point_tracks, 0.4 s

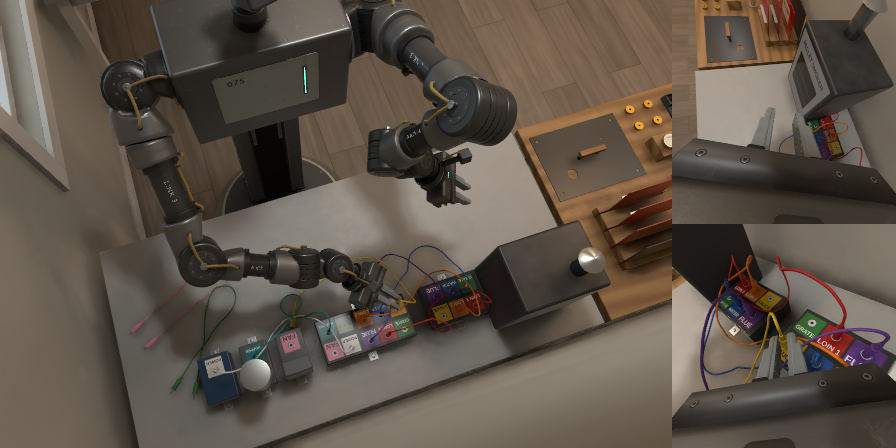R 150 197 1419, 75 48 46, -36 88 -32, 11. L 298 -70 1290, 69 29 66, -8 94 -33, 26. Base. Camera 1489, 2 -33 -94
0: (359.4, 280.2, 1.364)
1: (395.7, 294.8, 1.424)
2: (391.7, 305.9, 1.414)
10: (434.1, 174.7, 1.210)
11: (463.7, 202.0, 1.282)
12: (463.8, 183.7, 1.297)
base: (0.000, 0.000, 0.000)

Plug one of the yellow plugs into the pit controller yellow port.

0: (358.1, 285.2, 1.359)
1: (393.9, 301.6, 1.418)
2: (391.3, 308.9, 1.411)
10: (434.0, 174.6, 1.210)
11: (463.7, 201.9, 1.282)
12: (463.7, 183.6, 1.297)
